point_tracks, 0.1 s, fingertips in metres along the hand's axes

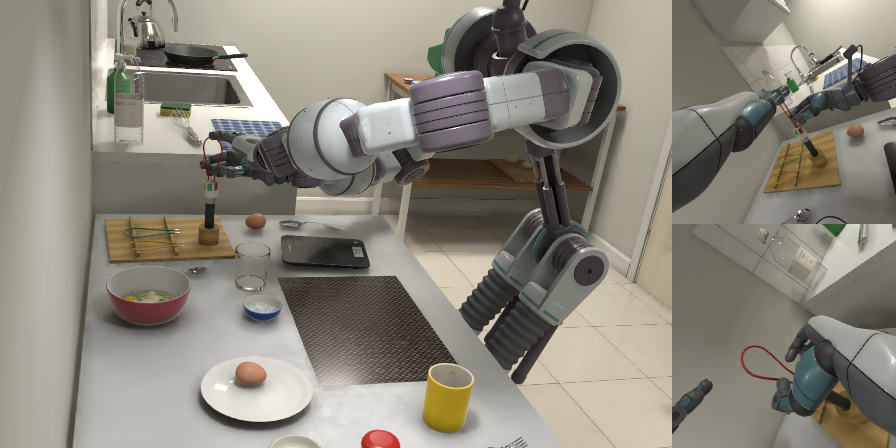R -308 -134 1869, -65 23 -72, -76 -23 61, 19, tips 24 31 133, 25 86 135, 9 54 93. L -219 -95 1731, -38 64 67, 47 75 -45, 37, tips 76 -126 92, 38 -177 119, 6 -189 126. Base. Camera 808, 11 -92 -37
0: (245.5, 160.5, 1.956)
1: (214.7, 170.1, 1.857)
2: (204.4, 167.2, 1.881)
3 thumb: (0.024, 0.031, 0.133)
4 index: (0.025, 0.086, 0.135)
5 middle: (0.009, 0.054, 0.093)
10: (254.7, 143.7, 1.650)
11: (243.8, 190.3, 1.718)
12: (233.4, 172.1, 1.744)
13 thumb: (0.076, -0.126, 0.092)
14 index: (0.038, -0.177, 0.119)
15 middle: (0.006, -0.189, 0.126)
base: (0.000, 0.000, 0.000)

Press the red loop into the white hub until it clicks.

0: (245.4, 160.5, 1.957)
1: (214.6, 170.1, 1.858)
2: (204.2, 167.2, 1.882)
10: (249.7, 140.0, 1.678)
11: (239.2, 186.0, 1.745)
12: (229.5, 168.3, 1.772)
13 thumb: (0.074, -0.127, 0.092)
14 index: (0.038, -0.177, 0.120)
